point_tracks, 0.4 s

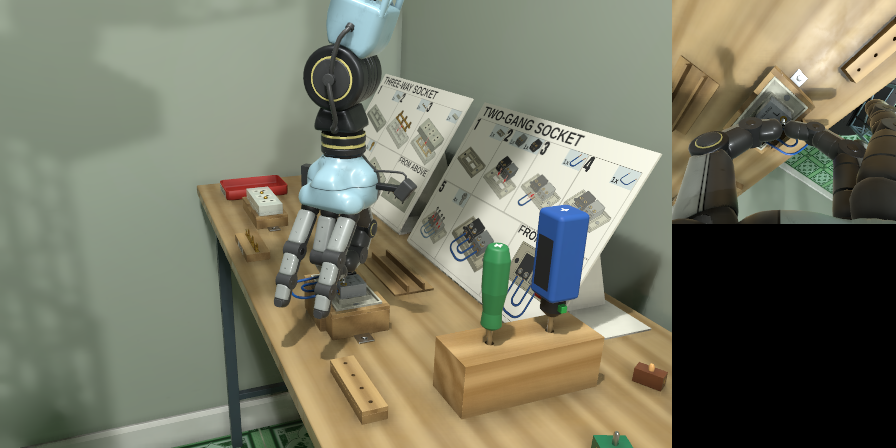R 11 70 887, 1 94 35, -51 31 -80, 2, tips 0 -14 158, 30 108 169, 0 10 160, -30 109 169. Camera 459, 0 -94 -35
0: (342.6, 191.7, 0.844)
1: (346.4, 268.8, 0.896)
2: (338.9, 274.4, 0.878)
3: (0.000, -0.014, 0.158)
4: (0.030, 0.108, 0.169)
5: (0.000, 0.010, 0.160)
6: (-0.030, 0.109, 0.169)

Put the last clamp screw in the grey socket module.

0: (342.6, 194.3, 0.846)
1: (346.3, 271.3, 0.896)
2: (339.2, 276.6, 0.880)
3: (0.000, -0.011, 0.156)
5: (0.000, 0.006, 0.158)
